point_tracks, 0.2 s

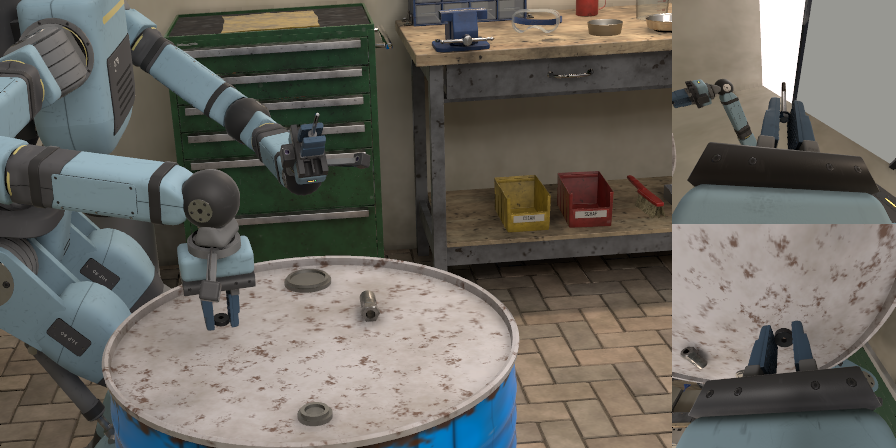R -156 123 1439, 3 89 45, -97 13 -19, 21. L -40 -151 1814, 13 -35 -93, -18 -93 32, 14. Camera 1559, -6 -94 -35
0: (212.5, 234.9, 1.385)
1: (234.9, 311.3, 1.443)
2: (204.6, 315.7, 1.435)
10: (304.5, 162.6, 1.925)
11: (310.0, 125.8, 1.819)
12: (313.4, 143.5, 1.808)

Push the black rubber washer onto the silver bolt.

0: (227.9, 208.6, 1.403)
1: (240.4, 281.8, 1.468)
2: (226.0, 283.7, 1.465)
10: (304.7, 162.5, 1.925)
11: (310.9, 129.3, 1.816)
12: (312.9, 139.8, 1.810)
